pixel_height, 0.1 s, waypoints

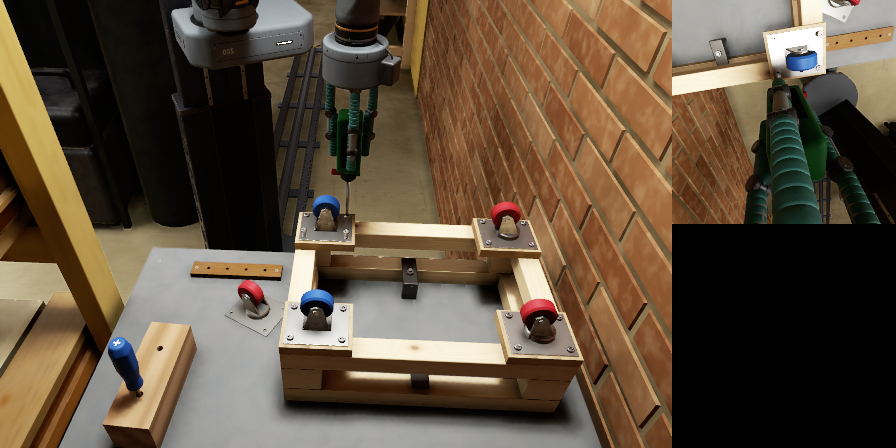R 31 478 753, -1 100 -2, -85 -2 -53, 48. Base. Camera 775, 1 65 76, 100 -1 0

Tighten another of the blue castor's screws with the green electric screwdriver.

R349154293499501499491 B499500500
